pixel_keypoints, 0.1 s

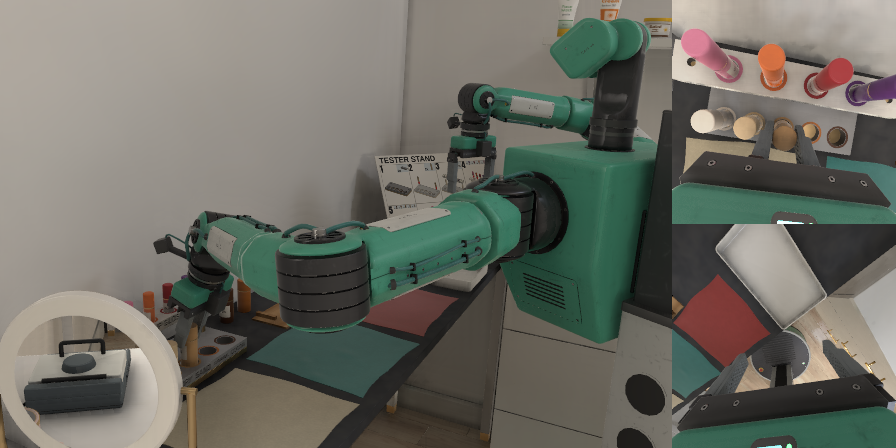R 327 -94 1547, -3 97 26, 83 -12 55, 110. L -260 196 1113, -34 86 39, 45 -21 87, 29. Base. Camera 567, 3 -97 -26

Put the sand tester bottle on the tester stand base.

R636368500613445500650438500 L371586502356666491349672513
